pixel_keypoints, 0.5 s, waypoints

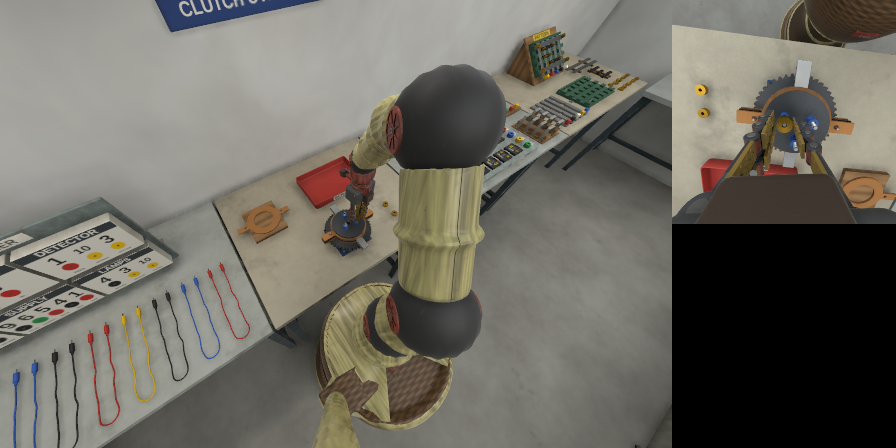R 79 -33 884, 0 53 85, -73 58 -36, 30. Camera 880, 0 -53 -85

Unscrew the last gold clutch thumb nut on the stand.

R522456500525481498514490502
